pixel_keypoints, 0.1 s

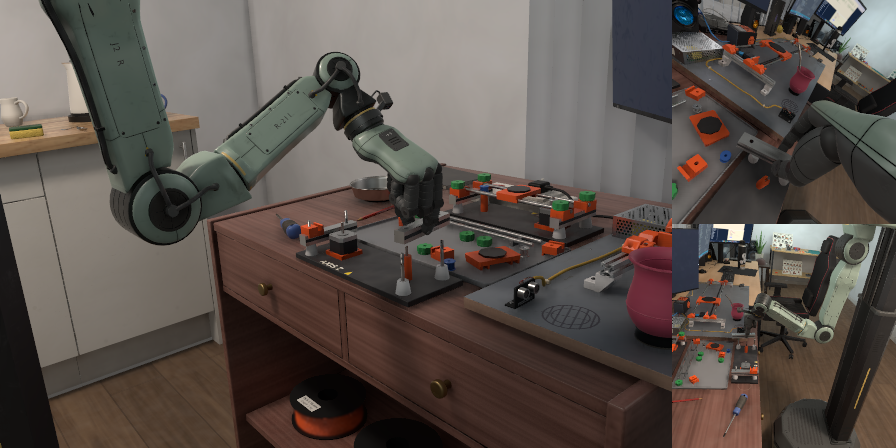R 131 -3 982, 16 91 39, 68 19 -71, 5, tips 20 39 149, 22 71 150, 8 54 75, -13 52 68. Base. Camera 412, -6 -95 -30

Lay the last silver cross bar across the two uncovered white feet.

R568396484574503481582506483t503522493i503478492m500500500r500500500 B500500500
